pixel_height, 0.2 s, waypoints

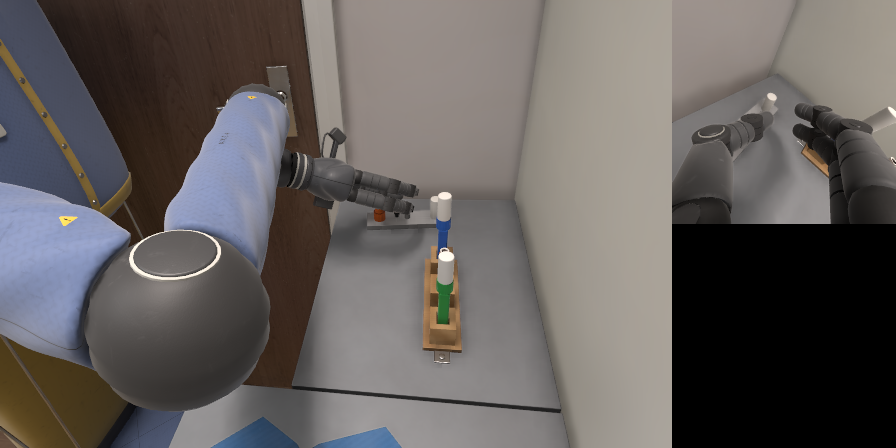R 68 495 722, 87 46 18, 37 -37 -85, 26, tips 0 -25 177, 15 23 178, -15 23 178. Camera 590, -6 60 80, 100 9 0

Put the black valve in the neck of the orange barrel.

R397189086492498508501t500500500i500500500m500499500
